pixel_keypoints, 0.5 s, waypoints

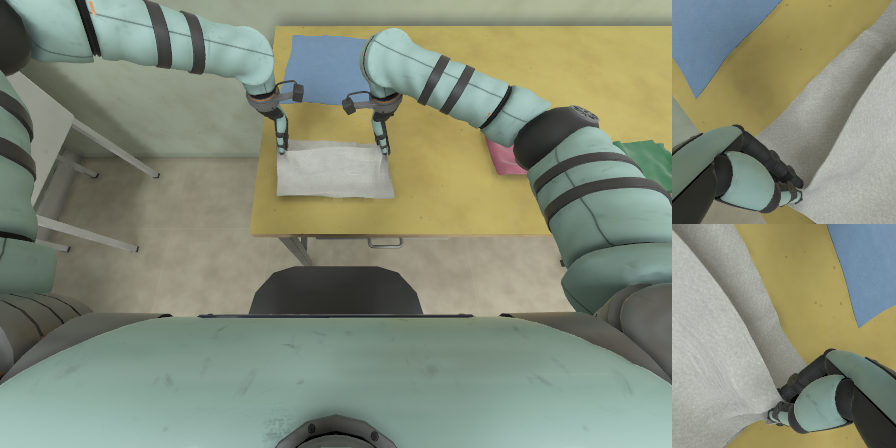R 118 -181 553, 26 82 50, 2 -52 85, 0, tips 12 39 104, 19 41 105, 3 41 107. L -131 -184 555, 0 84 53, -1 53 -85, 0, tips 11 -35 105, 18 -41 105, 3 -39 106. Base. Head 0 63. Camera 1325, 0 -32 -95

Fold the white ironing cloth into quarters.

R535310584545388555544386555t506531481i495475485m502485490 L445307585448386553450385553t507466480i497523486m502512492 B500500500 E500499
